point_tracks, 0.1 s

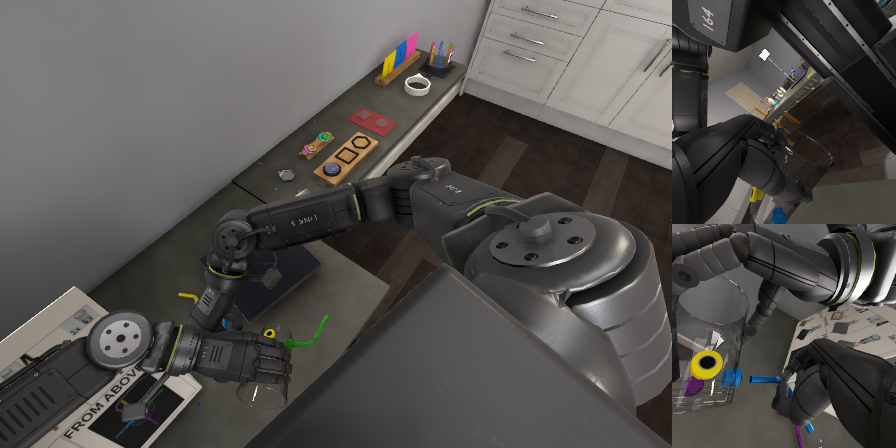R -187 206 566, 12 76 64, -65 55 -53, 0, tips 14 32 89, 16 45 91, 6 37 53, -9 36 47, -18 35 43. L -107 229 496, 41 49 77, -91 12 40, 58, tips 16 -1 106, 17 -74 107, 3 -70 106, -10 -70 102, -23 -72 92. Base. Head -41 54. Camera 701, 0 -58 -81
0: (200.4, 300.0, 0.489)
1: (231.8, 337.8, 0.571)
2: (222.3, 346.3, 0.560)
3: (0.014, 0.032, 0.089)
4: (0.016, 0.045, 0.091)
5: (0.006, 0.037, 0.053)
6: (-0.009, 0.036, 0.047)
7: (-0.018, 0.035, 0.043)
10: (208.9, 360.3, 0.404)
11: (244.3, 371.9, 0.512)
12: (286.4, 375.2, 0.480)
13: (0.016, -0.001, 0.106)
14: (0.017, -0.074, 0.107)
15: (0.003, -0.070, 0.106)
16: (-0.010, -0.070, 0.102)
17: (-0.023, -0.072, 0.092)
base: (0.000, 0.000, 0.000)
head: (-0.721, 0.949)

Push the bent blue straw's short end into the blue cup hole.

0: (206.4, 293.9, 0.500)
1: (235.8, 339.8, 0.570)
2: (225.8, 348.1, 0.558)
3: (0.017, 0.045, 0.081)
4: (0.019, 0.030, 0.081)
6: (-0.009, 0.036, 0.046)
7: (-0.018, 0.034, 0.043)
10: (209.0, 360.2, 0.404)
11: (248.1, 372.1, 0.509)
12: (282.1, 374.8, 0.483)
13: (0.015, -0.040, 0.101)
14: (0.017, -0.053, 0.105)
15: (0.003, -0.053, 0.102)
16: (-0.010, -0.071, 0.102)
head: (-0.719, 0.948)
